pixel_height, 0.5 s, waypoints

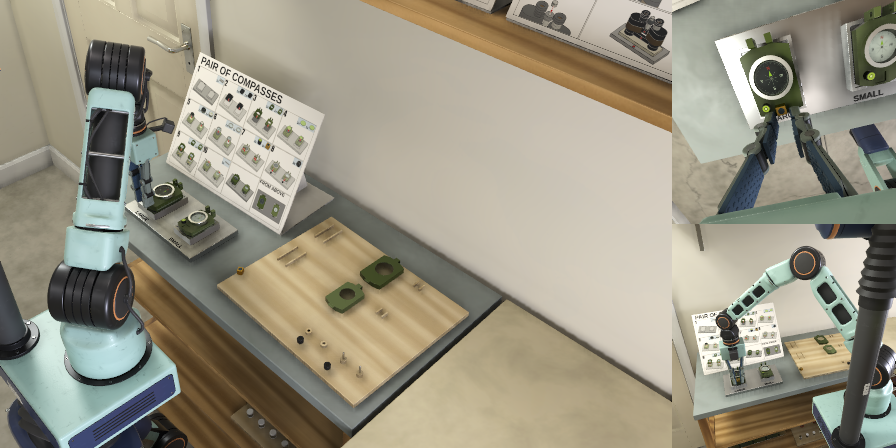R -425 1076 1340, -1 100 -1, 72 0 -70, 19. Base. Camera 1147, 1 65 76, 100 -2 0

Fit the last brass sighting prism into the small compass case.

R147192091499509499515 B500500500
